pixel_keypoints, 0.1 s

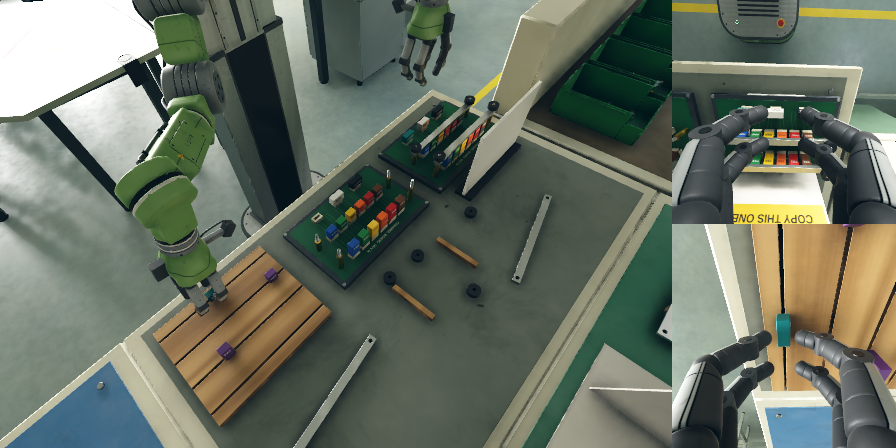R -243 127 647, -6 67 74, 72 55 -44, 22, tips 19 -19 146, 18 19 146, -18 19 146, -18 -19 146. L 196 -343 803, 7 56 82, 69 -62 37, 32, tips 18 24 147, 18 -24 147, -18 -24 147, -18 24 147. Base. Camera 1492, -7 -57 -82

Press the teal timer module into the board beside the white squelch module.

R353549521364598515374617520t500504500i500496500m500496500r500505500 L593189500591265498579279502t500501500i500500499m500500499r500500499 B500500500
